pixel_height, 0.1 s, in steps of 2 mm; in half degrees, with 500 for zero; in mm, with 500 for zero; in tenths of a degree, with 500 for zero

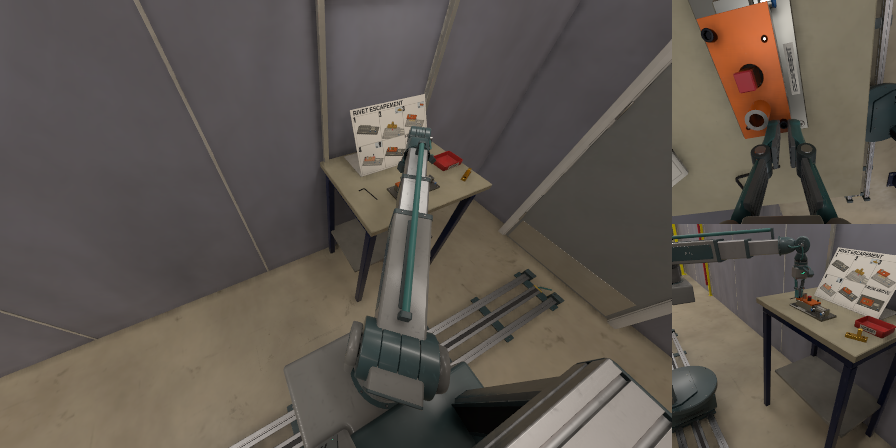R 295 644 747, 0 100 0, 29 0 -96, 8. Base. Camera 1558, 0 77 64, 100 0 0

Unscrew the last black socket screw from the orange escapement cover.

R404186457500434500497 B500500500
